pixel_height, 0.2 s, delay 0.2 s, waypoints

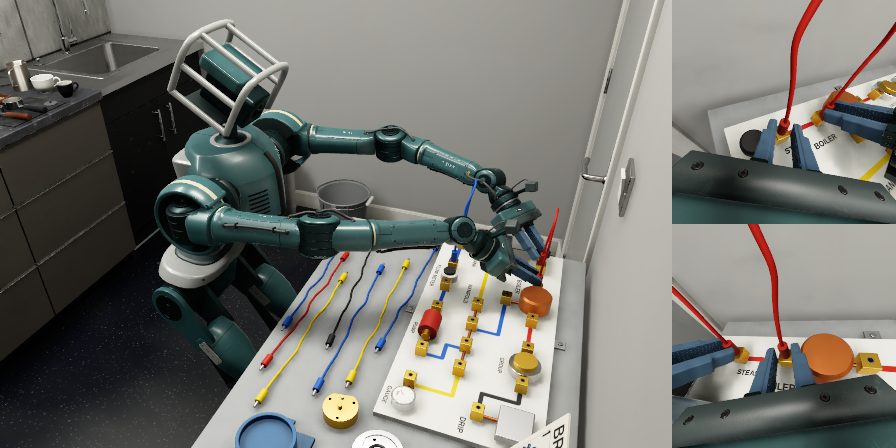R 424 784 990, 84 53 -9, -10 -1 -99, 20. L 463 783 1078, 45 54 -71, -84 0 -54, 20. Base. Camera 844, -1 54 84, 100 2 0

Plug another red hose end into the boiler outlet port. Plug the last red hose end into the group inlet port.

R521258105489487520500 L530229105522510502500
